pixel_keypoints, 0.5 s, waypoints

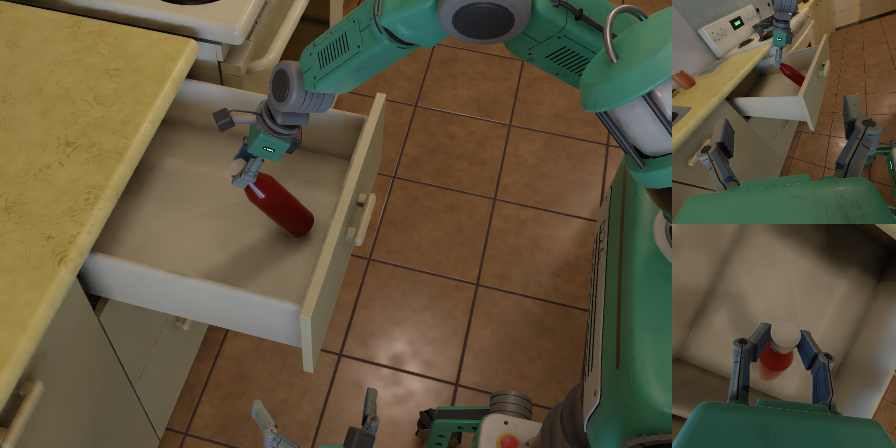R -153 -88 1282, -49 49 72, 0 -83 56, 34. L -26 208 945, -21 -65 73, 97 -5 24, 116. Camera 1162, 0 -58 -82

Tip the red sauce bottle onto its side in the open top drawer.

R384400540350465541352431534 L498877500532750500421766500
